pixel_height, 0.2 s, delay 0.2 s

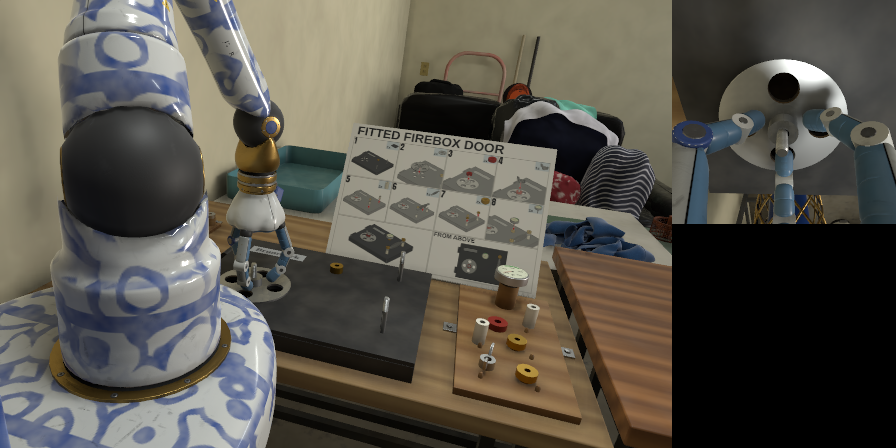R -103 372 714, 0 100 0, 72 0 -69, 39, tips 0 -28 146, 24 14 146, -24 14 146. Camera 414, 3 35 93, 100 -9 0

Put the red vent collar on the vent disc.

R265250088500504500500t500500500i500500500m500500500
